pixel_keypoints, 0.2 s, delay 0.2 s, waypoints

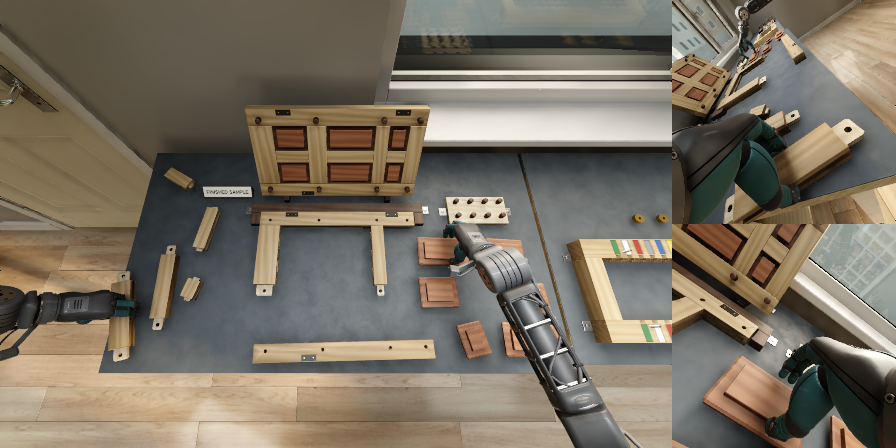R 310 63 774, 0 36 93, 3 -93 36, 56, tips 15 11 124, 24 82 125, 6 83 125, -10 40 66. L -549 229 734, 0 36 93, -98 20 -8, 38, tips 15 -21 124, 23 -74 125, 6 -74 125, -10 -40 62. Base. Head 0 69. Camera 786, 0 -36 -93

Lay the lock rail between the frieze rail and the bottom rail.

R632511499615552501612515497t500501500i500500500m500500500r500499501 L242624465272633471291628470t504461485i498522494m499521493r500500497 B500499500 E500500
